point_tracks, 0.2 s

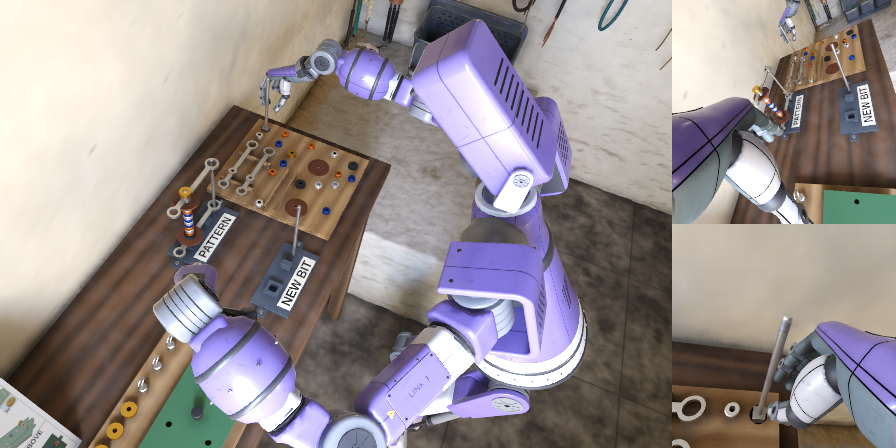R -176 -329 1576, -34 75 57, -76 -57 31, 22, tips 15 28 124, 24 65 125, 6 65 125, -10 41 66. L -223 147 983, -13 61 78, 14 79 -59, 96, tips 15 12 123, 21 -106 124, 4 -106 125, -13 -107 122. Base. Camera 1156, 13 -61 -78
0: (283.1, 63.2, 1.508)
1: (276.2, 107.0, 1.569)
2: (265.1, 99.2, 1.582)
3: (0.015, 0.028, 0.124)
4: (0.024, 0.065, 0.125)
5: (0.006, 0.065, 0.125)
6: (-0.010, 0.041, 0.066)
10: (201.2, 270.7, 0.889)
11: (205.0, 339.8, 0.949)
12: (204.3, 279.8, 1.017)
13: (0.015, 0.012, 0.123)
14: (0.021, -0.106, 0.124)
15: (0.004, -0.106, 0.125)
16: (-0.013, -0.107, 0.122)
base: (0.000, 0.000, 0.000)

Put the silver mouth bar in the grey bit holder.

0: (279.6, 67.3, 1.506)
1: (272.6, 110.9, 1.567)
2: (261.7, 103.1, 1.580)
4: (0.023, 0.065, 0.125)
6: (-0.010, 0.041, 0.067)
10: (201.0, 270.8, 0.889)
11: (204.9, 339.8, 0.949)
12: (204.1, 279.9, 1.017)
